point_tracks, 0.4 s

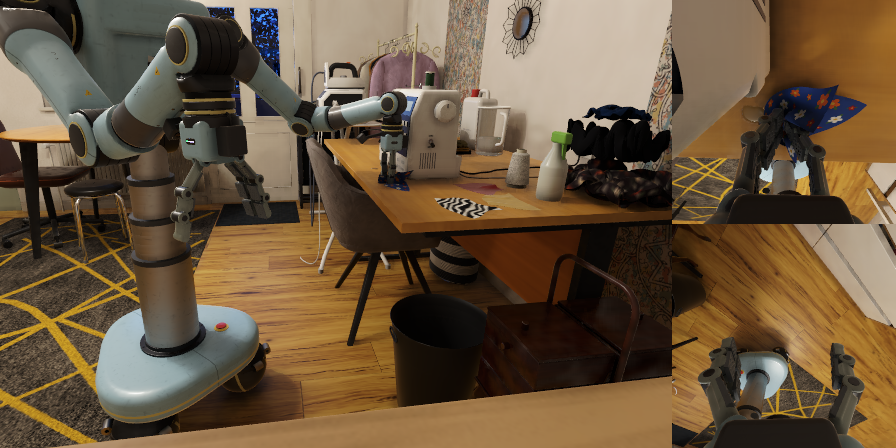R -155 5 553, 2 95 31, -59 26 -76, 104. L 166 -135 1240, 0 94 33, 15 33 -93, 3. Camera 1032, 0 -94 -33
0: (212.7, 138.6, 0.516)
1: (256.3, 215.5, 0.600)
2: (183.4, 239.8, 0.506)
10: (390.3, 140.6, 1.200)
11: (389.5, 180.5, 1.230)
12: (387.5, 178.8, 1.251)

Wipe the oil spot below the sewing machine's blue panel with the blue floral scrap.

0: (212.9, 138.8, 0.516)
1: (256.4, 215.6, 0.600)
2: (183.6, 239.9, 0.506)
10: (388.3, 140.6, 1.219)
11: (387.7, 180.1, 1.247)
12: (385.6, 178.2, 1.271)
